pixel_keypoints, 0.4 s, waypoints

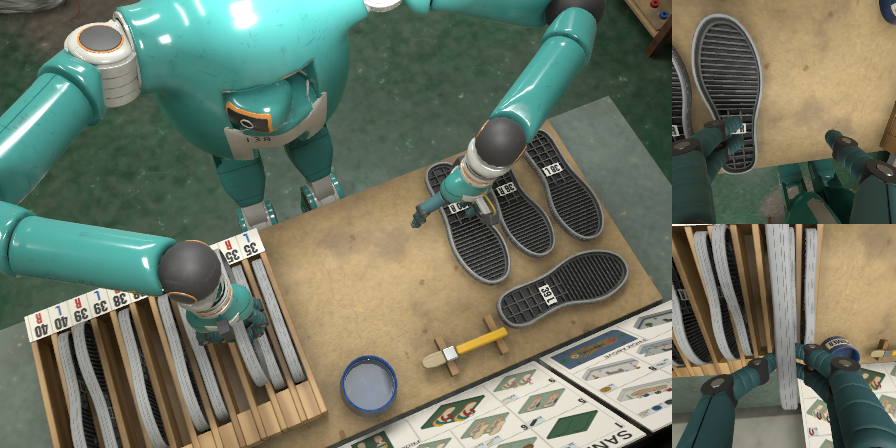R -147 165 903, 10 47 88, 92 -38 9, 5, tips 0 -13 144, 12 10 145, -12 10 145. L 195 -18 1074, -19 43 88, -91 26 -33, 91, tips 0 55 145, 12 -53 146, -12 -53 147. Base. Camera 1118, -2 -38 -93

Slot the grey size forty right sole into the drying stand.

R382632547393678539405671540t500519490i500486493m500486493 L647430540606488552660456531t500500500i500500500m500500500 B500500500
